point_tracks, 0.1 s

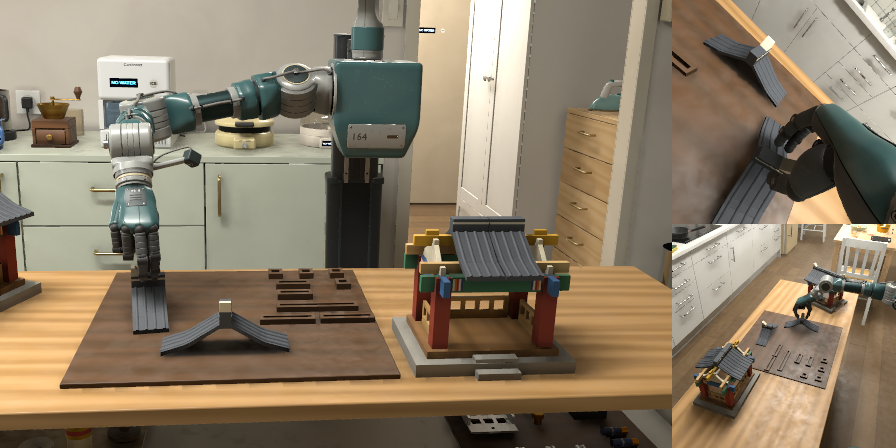R -314 75 1246, -2 96 27, 26 26 -93, 31, tips 15 24 125, 24 69 125, 6 70 125, -10 40 66, -21 39 60. Base. Camera 480, 3 -97 -25
0: (143.3, 197.9, 1.214)
1: (146.7, 262.9, 1.269)
2: (147.6, 272.6, 1.222)
3: (0.015, 0.024, 0.125)
4: (0.024, 0.069, 0.125)
5: (0.006, 0.070, 0.125)
6: (-0.010, 0.040, 0.066)
7: (-0.021, 0.039, 0.060)
base: (0.000, 0.000, 0.000)

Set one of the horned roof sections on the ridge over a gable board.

0: (143.8, 203.7, 1.217)
1: (147.1, 268.4, 1.273)
2: (148.0, 278.2, 1.226)
3: (0.015, 0.023, 0.125)
